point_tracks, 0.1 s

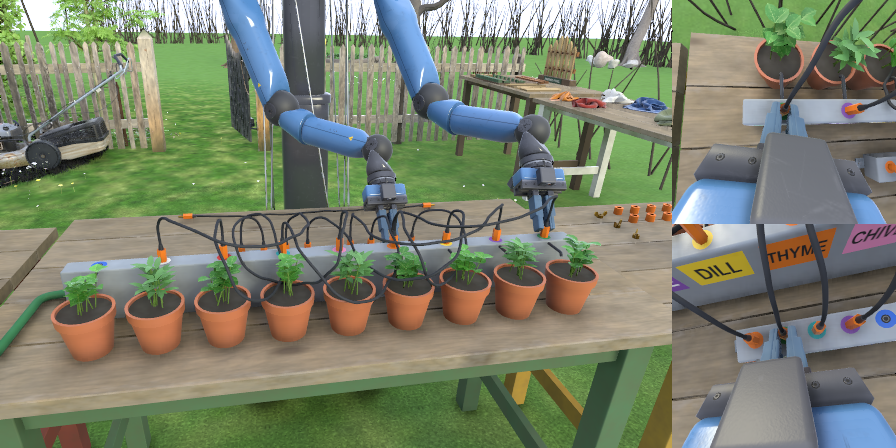R 125 29 1068, 11 95 -31, -98 6 -16, 12. L 440 2 983, -2 95 -31, -100 -3 -1, 12. Base. Camera 518, 2 -91 -40
0: (382.0, 187.7, 1.105)
1: (396.0, 235.4, 1.071)
2: (382.4, 236.3, 1.066)
10: (536.5, 172.2, 1.021)
11: (535.2, 223.9, 0.983)
12: (550.4, 224.3, 0.984)
base: (0.000, 0.000, 0.000)

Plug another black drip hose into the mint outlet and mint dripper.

0: (382.1, 188.2, 1.105)
1: (398.5, 235.8, 1.072)
2: (379.9, 237.0, 1.065)
10: (536.4, 173.2, 1.021)
11: (532.3, 224.9, 0.984)
12: (553.1, 225.5, 0.985)
